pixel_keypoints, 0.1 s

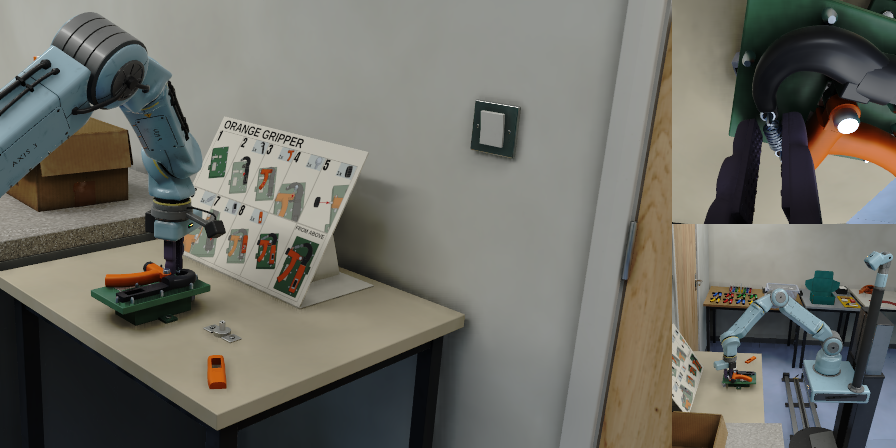R -282 72 1398, -6 96 28, -28 25 -93, 15. Base. Camera 544, 6 -96 -28

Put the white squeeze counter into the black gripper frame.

R336446498342543497331552497 B500500500
